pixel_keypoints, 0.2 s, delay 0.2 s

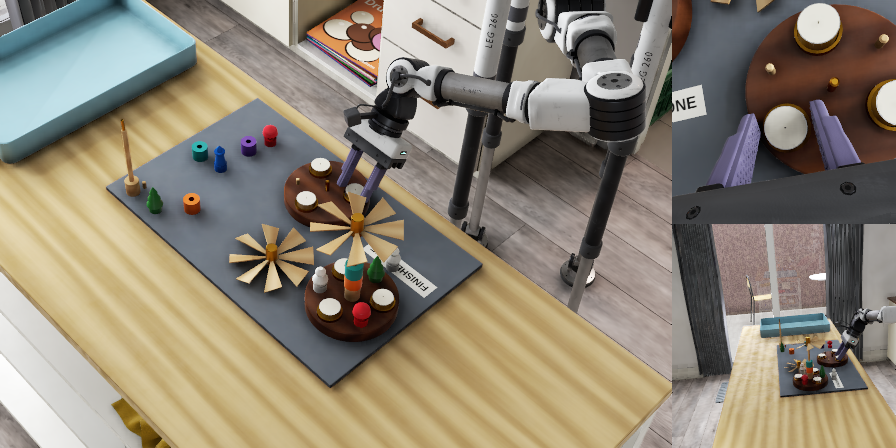R 33 -65 1884, -42 83 36, -69 -55 48, 44. Base. Camera 1400, 3 -67 -74

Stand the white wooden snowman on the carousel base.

R560355481542457480518432479
